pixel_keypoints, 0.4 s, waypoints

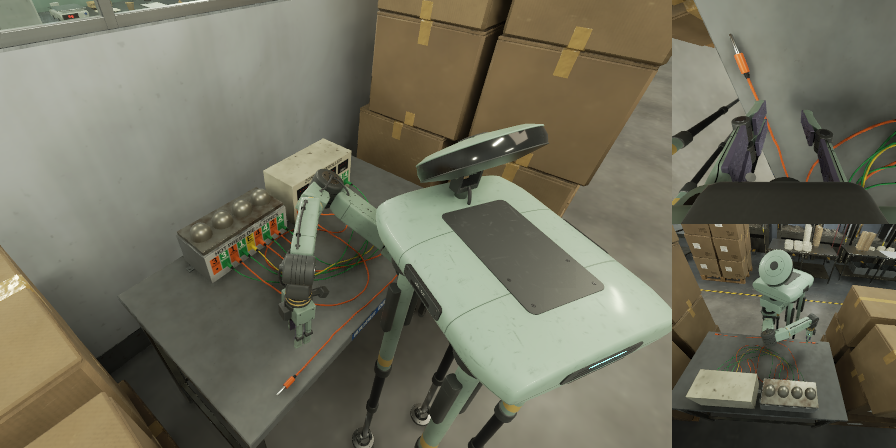R -104 291 955, -9 76 64, -55 -57 61, 44. Base. Camera 952, 3 -75 -67

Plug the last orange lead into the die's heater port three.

R456667446466719453449695447 B500500500
